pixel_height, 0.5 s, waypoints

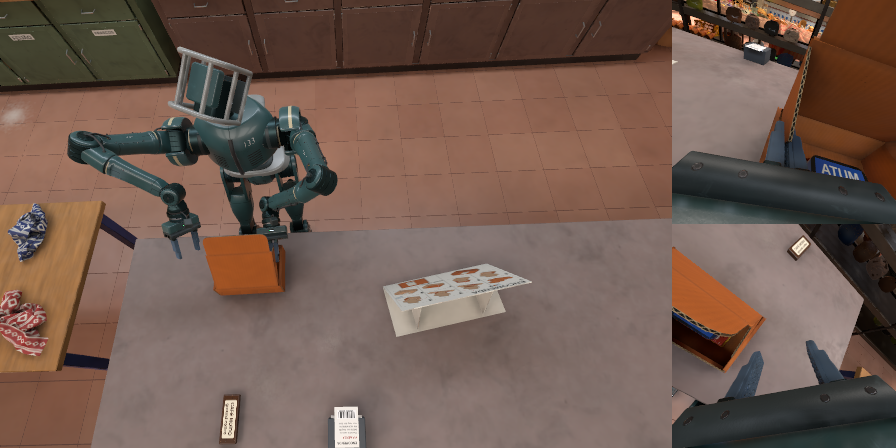R -559 1172 446, 2 77 -64, -58 -51 -64, 60. L -282 1295 454, 11 31 -94, -99 -5 -13, 2. Base. Camera 1414, -4 91 42, 100 4 0

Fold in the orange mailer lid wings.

R188258301539435538500 L274259118501500500498 B500500500
